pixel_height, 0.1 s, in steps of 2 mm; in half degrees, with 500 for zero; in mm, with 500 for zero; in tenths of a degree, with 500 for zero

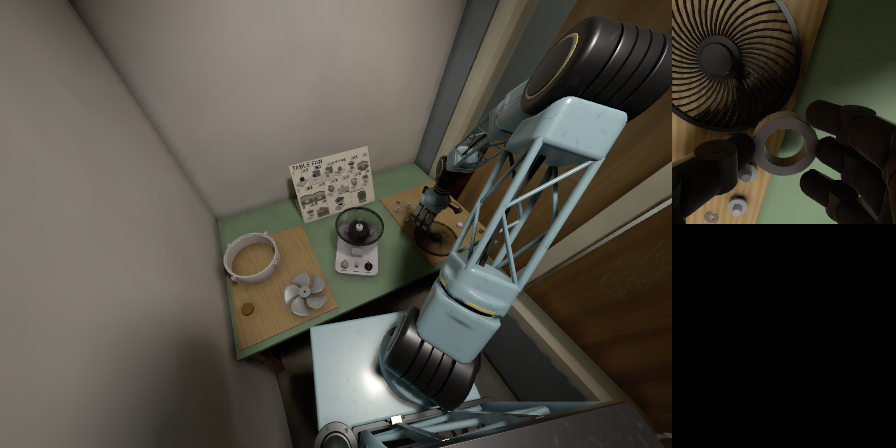R 396 760 625, -1 100 -1, -79 -1 -61, 45, tips 0 -34 175, 30 24 177, 0 34 179, -30 25 177. Base. Camera 1700, 0 78 62, 100 0 0

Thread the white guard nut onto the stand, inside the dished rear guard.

R412217481499486501485t500508498i500500500m500488498r500499500 B500500500
